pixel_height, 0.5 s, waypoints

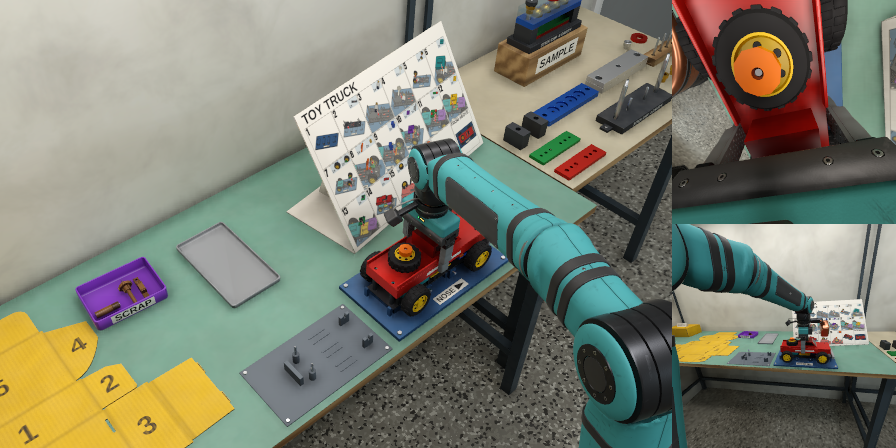R 171 1025 978, 0 100 0, -64 0 77, 85. Camera 1098, -1 70 72, 100 1 0

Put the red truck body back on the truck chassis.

R424257056500500500484
